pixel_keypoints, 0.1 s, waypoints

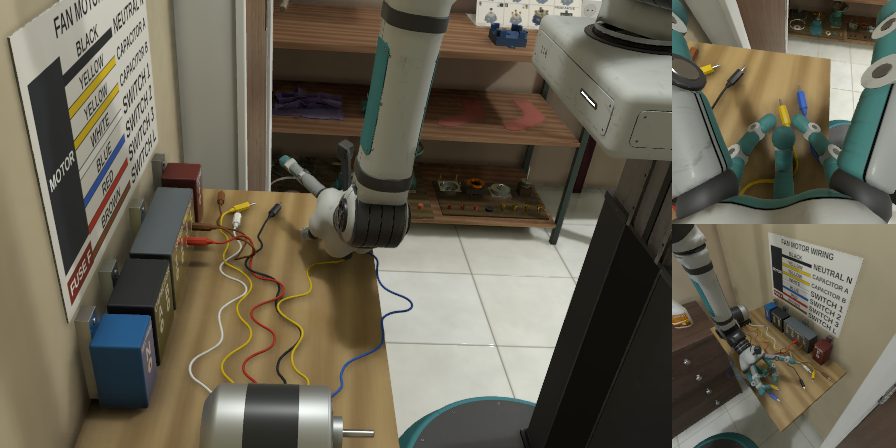R -6 -2 994, -20 3 98, 62 78 11, 89, tips 0 -119 127, 112 -36 129, 11 15 147, 12 -17 93, -17 -6 147. Base. Camera 556, 7 -84 -53

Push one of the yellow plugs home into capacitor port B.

R512500511472461509517544510t500500500i500500500m500500500r501500501l500500500 B500500500
